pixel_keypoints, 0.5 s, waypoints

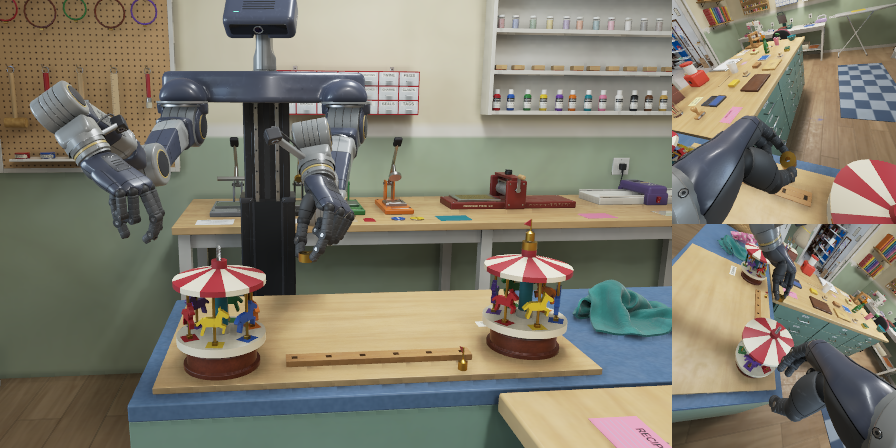R -335 13 1009, 3 96 28, 93 8 -37, 37, tips 15 21 125, 23 73 125, 6 73 126, -10 40 66, -21 39 60. L -46 46 996, -31 94 -10, -65 -14 75, 11, tips 15 -28 124, 15 -64 125, 7 -44 63, -10 -43 56, -22 -42 51. Base. Camera 470, 1 -98 -21

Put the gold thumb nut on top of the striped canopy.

R293406500287508501316513499t500500500i500500500m500500500r500500500l501500499 L433400475404497493405500497t501491498i502509497m500500501r500500500l500500500 B500500500
